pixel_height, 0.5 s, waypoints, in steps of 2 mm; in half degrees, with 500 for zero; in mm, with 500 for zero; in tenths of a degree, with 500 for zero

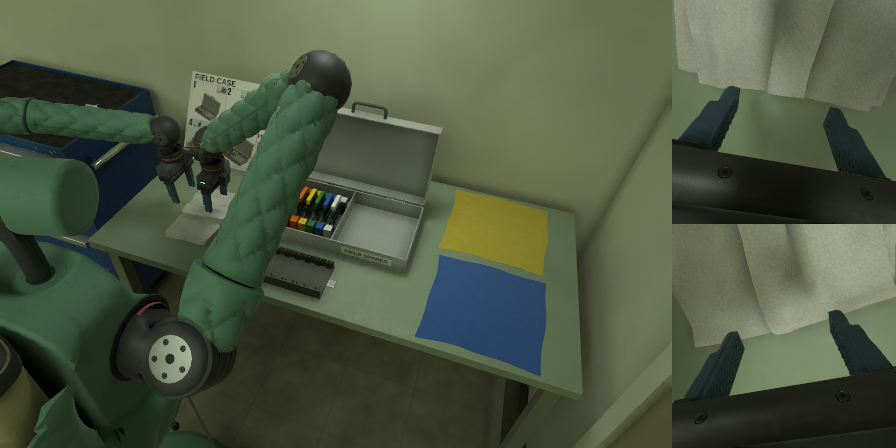R -334 907 1073, -7 100 2, 33 0 94, 77. L -440 907 1110, 7 100 -2, -32 1 -95, 77. Base. Camera 1835, 2 68 73, 100 -3 0

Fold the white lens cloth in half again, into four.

R221190475500470501500 L174186475500470500500 B500500500
